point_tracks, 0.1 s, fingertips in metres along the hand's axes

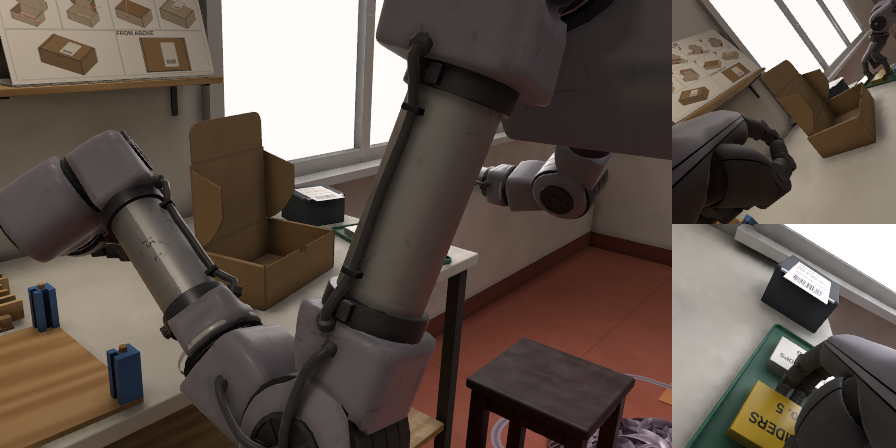R 107 32 1378, -12 96 25, -50 -27 82, 47, tips 15 15 124, 23 77 125, 5 77 125, -11 40 62, -27 38 56. L -252 56 769, -5 72 69, 3 70 -72, 0, tips 33 -78 94, 27 -111 121, 5 -40 64, -11 -37 59, -27 -36 54. Base. Camera 472, 3 -95 -31
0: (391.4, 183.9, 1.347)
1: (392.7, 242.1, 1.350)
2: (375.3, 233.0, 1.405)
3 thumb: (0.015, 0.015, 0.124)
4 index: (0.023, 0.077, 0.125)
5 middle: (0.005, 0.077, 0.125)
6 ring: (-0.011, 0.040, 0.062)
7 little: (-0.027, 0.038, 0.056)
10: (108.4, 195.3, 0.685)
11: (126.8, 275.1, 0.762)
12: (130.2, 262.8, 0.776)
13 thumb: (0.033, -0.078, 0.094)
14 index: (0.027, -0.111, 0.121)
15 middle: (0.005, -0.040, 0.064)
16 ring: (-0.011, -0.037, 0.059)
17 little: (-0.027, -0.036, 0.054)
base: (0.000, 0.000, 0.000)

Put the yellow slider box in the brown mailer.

0: (391.4, 183.8, 1.347)
1: (390.6, 240.9, 1.356)
2: (377.1, 233.9, 1.399)
3 thumb: (0.016, 0.032, 0.121)
4 index: (0.022, 0.068, 0.124)
5 middle: (0.005, 0.067, 0.123)
6 ring: (-0.011, 0.040, 0.060)
7 little: (-0.027, 0.038, 0.054)
10: (108.5, 195.3, 0.685)
11: (126.8, 275.0, 0.762)
12: (130.2, 262.8, 0.776)
14 index: (0.027, -0.111, 0.120)
15 middle: (0.005, -0.041, 0.064)
16 ring: (-0.011, -0.037, 0.058)
17 little: (-0.027, -0.036, 0.055)
